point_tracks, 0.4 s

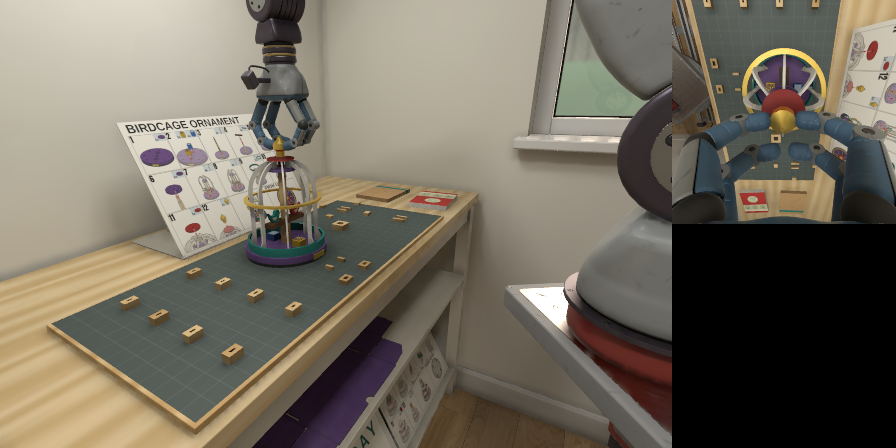R -96 -143 707, 3 95 32, -85 -15 50, 21, tips 18 -19 131, 18 18 131, -18 12 128, -18 -12 128. Base. Camera 1105, -2 -95 -33
0: (280.4, 81.4, 0.668)
1: (293.6, 148.9, 0.696)
2: (276.6, 148.0, 0.717)
3: (0.018, -0.019, 0.131)
4: (0.018, 0.018, 0.131)
5: (-0.018, 0.012, 0.128)
6: (-0.018, -0.012, 0.128)
base: (0.000, 0.000, 0.000)

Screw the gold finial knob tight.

0: (284.9, 81.0, 0.655)
1: (288.5, 150.3, 0.681)
2: (289.5, 148.5, 0.705)
3: (0.018, -0.013, 0.128)
4: (0.018, 0.010, 0.128)
5: (-0.018, 0.009, 0.127)
6: (-0.018, -0.009, 0.127)
